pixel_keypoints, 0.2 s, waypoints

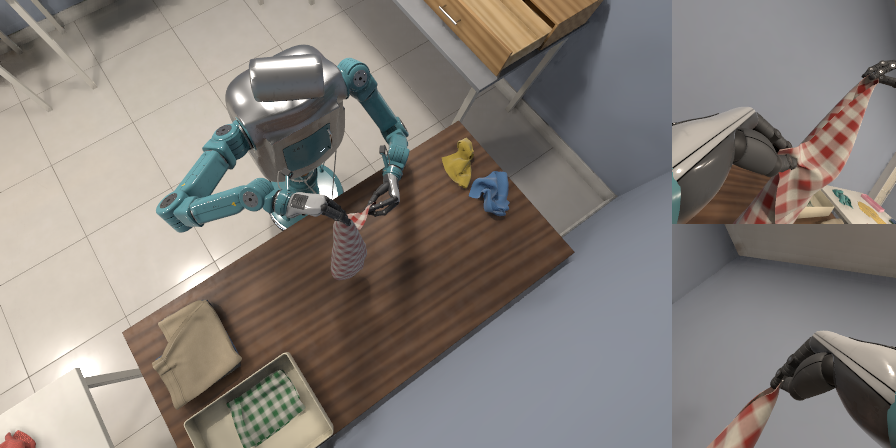R 22 -15 885, 81 38 44, 49 -3 -87, 0, tips 10 49 121, 20 39 121, 4 52 128. L 109 -46 1148, -79 61 -8, -57 -67 47, 0, tips 14 -39 125, 22 -48 125, 3 -49 125. Base. Camera 1487, 0 -29 -96

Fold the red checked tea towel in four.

R463461507502495507506494507t509522488i498488493m501484491 L567433474535468488539474487t506465483i496521489m502511494 B500500500
